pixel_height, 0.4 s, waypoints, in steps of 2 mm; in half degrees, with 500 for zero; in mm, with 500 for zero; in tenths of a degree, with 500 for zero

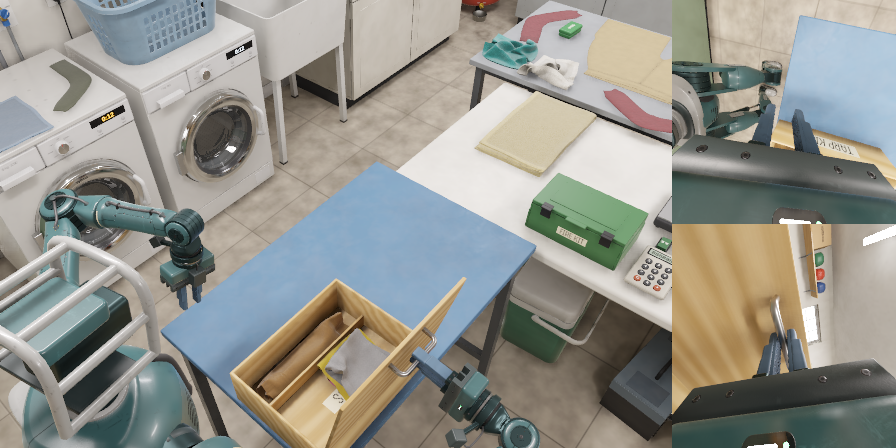R 115 926 563, -73 -15 66, 11 -99 -9, 11. L -368 1060 804, -13 98 -15, 67 20 71, 25. Base. Camera 2084, -3 72 70, 100 4 0

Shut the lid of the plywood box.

R417356580500500500496 B500500500
